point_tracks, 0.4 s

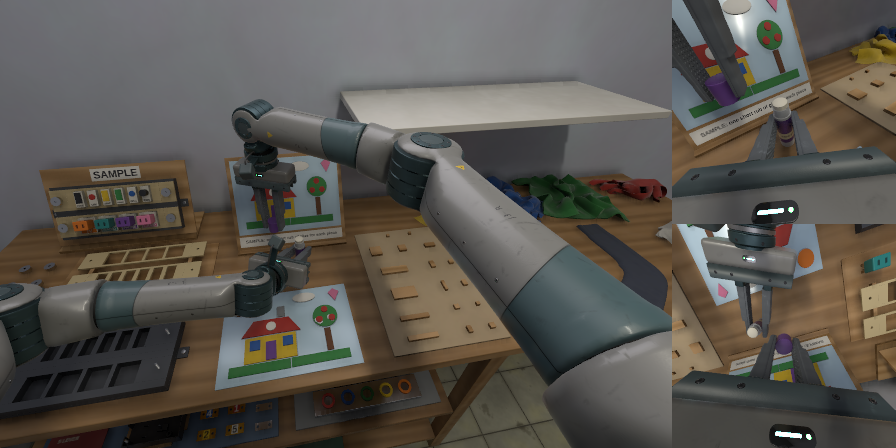R -157 -2 736, 0 77 63, -96 -17 21, 28. L -93 71 781, 23 -22 95, 96 17 -20, 27. Base. Head -12 39. Camera 1405, 0 -77 -63
0: (265.6, 181.4, 0.660)
1: (281.8, 223.9, 0.731)
2: (264.3, 220.7, 0.741)
10: (282.2, 265.4, 0.668)
11: (308.6, 251.0, 0.777)
12: (292.3, 247.7, 0.786)
base: (0.000, 0.000, 0.000)
head: (-0.208, 0.680)

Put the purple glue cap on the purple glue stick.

0: (293.1, 185.4, 0.647)
1: (301.0, 227.5, 0.721)
2: (293.5, 226.1, 0.725)
10: (282.9, 266.6, 0.670)
11: (304.5, 251.2, 0.781)
12: (297.4, 249.8, 0.786)
